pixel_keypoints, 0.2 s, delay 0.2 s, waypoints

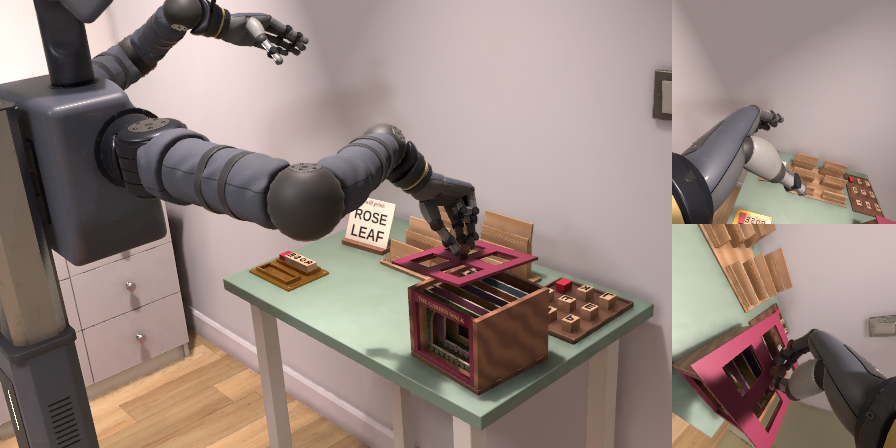R 206 35 1360, 40 92 -1, 63 -27 73, 15, tips 15 32 124, 23 62 125, 6 62 125, -10 43 56, -22 42 51. L -91 -346 1633, 80 61 -1, -37 47 -80, 96, tips 15 12 123, 21 -106 124, 4 -106 125, -13 -107 122, -28 -104 102. Base. Camera 765, -8 -92 -38

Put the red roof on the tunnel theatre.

R605444489631547493637542485t501517494i499491497m500491496r500499501l501499501 L406187500 B500500500
